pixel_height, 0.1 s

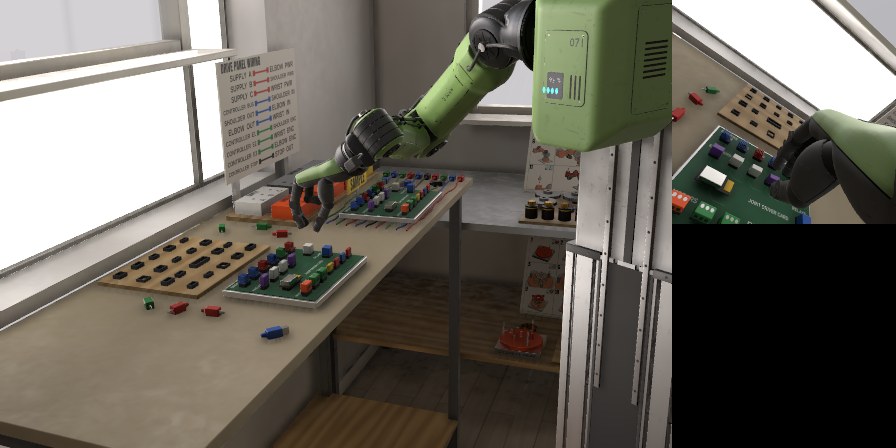R -65 422 1361, -16 98 10, -87 -19 47, 13, tips 15 33 125, 24 60 125, 7 61 126, -10 40 65. Base. Camera 545, -1 30 95, 100 4 0

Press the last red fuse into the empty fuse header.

R301215139497500504500t500500500i500501500m500501500r500500500 B500500500
